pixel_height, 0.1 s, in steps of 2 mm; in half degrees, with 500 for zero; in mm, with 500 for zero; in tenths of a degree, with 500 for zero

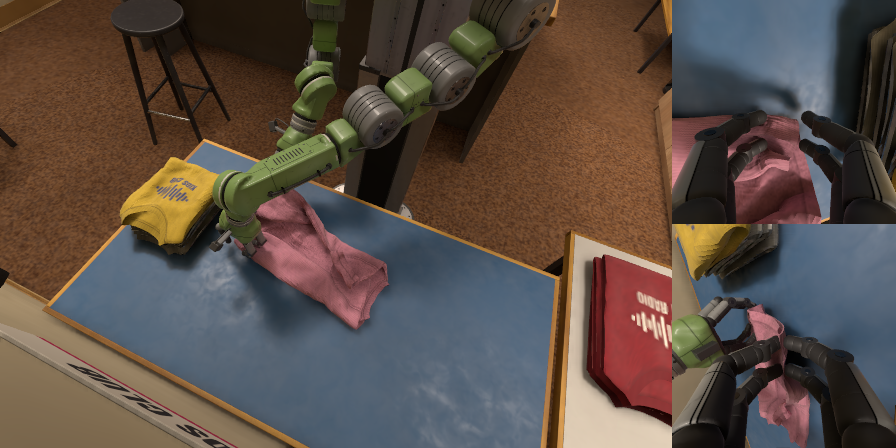R -95 687 545, -31 83 -47, 46 56 68, 0, tips 18 -8 145, 18 7 144, -18 7 144, -18 -9 145. L -198 772 422, -17 98 12, -81 -21 54, 38, tips 19 27 147, 18 -27 147, -18 -28 147, -18 26 147. Base. Camera 1615, 5 85 53, 100 -6 0

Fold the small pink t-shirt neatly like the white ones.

R282183464t501522488i500470481m500469480r500532480 L239242421500500501501t500500500i500500500m500498500r500500500 B500500500
